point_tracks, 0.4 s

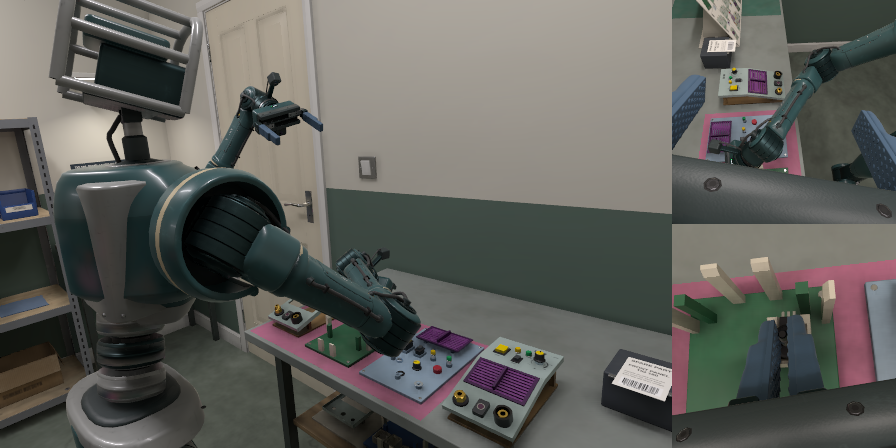R 135 213 1132, 47 56 68, 79 8 -61, 8. L -90 -216 993, 60 53 -59, -80 37 -48, 110. Base. Camera 547, -7 -97 -22
0: (366.5, 281.2, 1.051)
1: (380.8, 301.1, 1.141)
2: (389.6, 303.2, 1.124)
10: (270.9, 112.3, 1.063)
11: (273.2, 138.9, 0.961)
12: (319.4, 124.5, 1.024)
base: (0.000, 0.000, 0.000)

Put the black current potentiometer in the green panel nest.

0: (366.6, 281.2, 1.051)
1: (379.6, 300.8, 1.143)
2: (391.5, 303.6, 1.120)
10: (270.9, 112.4, 1.064)
11: (273.2, 138.9, 0.961)
12: (319.4, 124.6, 1.024)
